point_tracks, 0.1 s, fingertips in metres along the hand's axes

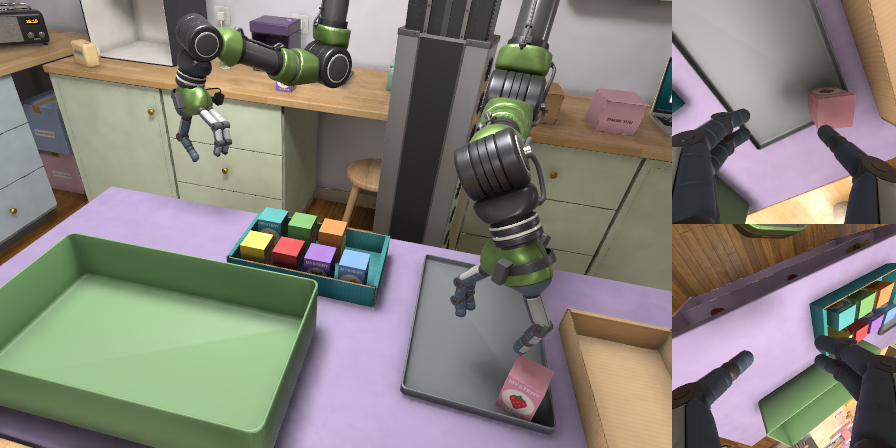R -283 -155 956, 23 95 20, 84 -8 -54, 65, tips 0 -42 141, 12 40 142, -12 40 142. L 224 143 623, -6 82 57, 63 48 -61, 74, tips 0 46 145, 12 -45 146, -12 -45 147. Base. Camera 577, 6 -82 -57
0: (190.5, 97.3, 0.931)
1: (193.8, 155.6, 0.978)
2: (219.9, 149.0, 0.933)
3 thumb: (0.000, -0.042, 0.141)
4 index: (0.012, 0.040, 0.142)
5 middle: (-0.012, 0.040, 0.142)
10: (516.6, 258.4, 0.554)
11: (520.8, 344.0, 0.594)
12: (464.6, 303.5, 0.652)
13 thumb: (0.000, 0.046, 0.145)
14 index: (0.012, -0.045, 0.146)
15 middle: (-0.012, -0.045, 0.147)
base: (0.000, 0.000, 0.000)

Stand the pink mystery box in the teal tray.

0: (190.6, 97.3, 0.931)
1: (193.9, 155.7, 0.978)
2: (219.9, 149.1, 0.933)
5 middle: (-0.012, 0.041, 0.142)
10: (562.3, 289.5, 0.525)
11: (567.4, 373.2, 0.570)
12: (497.9, 336.2, 0.616)
13 thumb: (0.000, 0.047, 0.145)
